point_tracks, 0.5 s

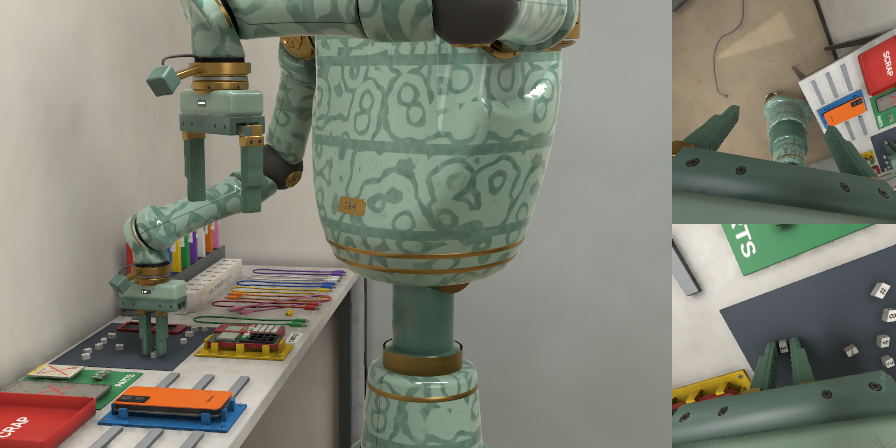R -322 219 1687, 0 99 16, -96 -4 27, 17. L -130 -32 1091, 0 99 16, -61 -12 78, 110. Base. Camera 503, 0 -99 -16
0: (151.2, 280.3, 1.668)
1: (162.7, 347.3, 1.682)
2: (143.7, 345.7, 1.692)
10: (219.3, 89.6, 1.072)
11: (193.6, 189.8, 1.142)
12: (252.7, 201.3, 1.040)
base: (0.000, 0.000, 0.000)

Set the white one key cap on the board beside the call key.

0: (152.4, 271.9, 1.666)
1: (161.1, 338.8, 1.681)
2: (147.9, 337.8, 1.688)
